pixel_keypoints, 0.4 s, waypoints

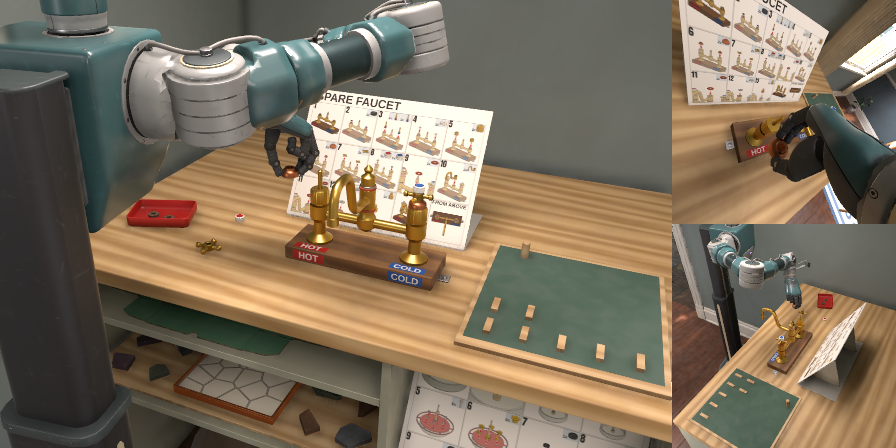R -88 -107 1220, -2 90 44, 92 -16 35, 27, tips 15 25 124, 24 67 125, 6 67 125, -10 43 56, -22 42 51. Base. Camera 1512, 2 -89 -45

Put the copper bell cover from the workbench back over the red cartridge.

R483307520475399521490396517t500509498i499497500m500496499r500500500l500500500
